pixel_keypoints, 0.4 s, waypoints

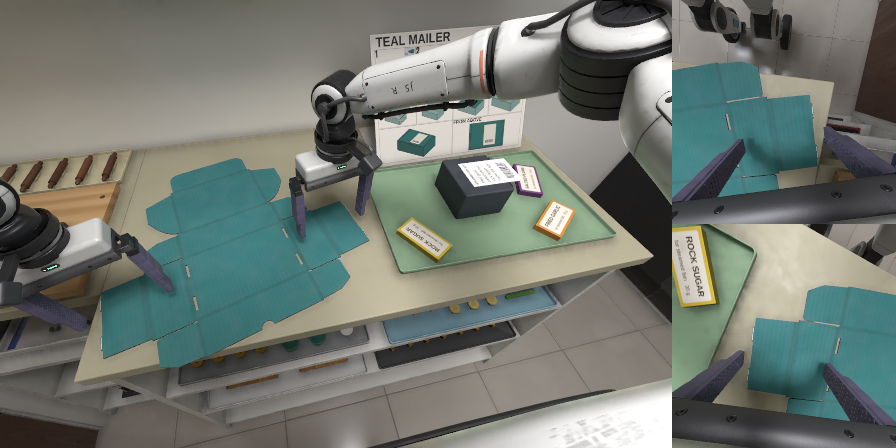R -9 -11 620, -5 66 75, -88 33 -35, 128. L -358 132 500, 5 62 78, -88 40 -26, 128. Base. Head -12 50. Camera 1344, 0 -64 -77

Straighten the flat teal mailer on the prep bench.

R497426506524476505462511506 L239564509243648508335588507 B500500500 E501500
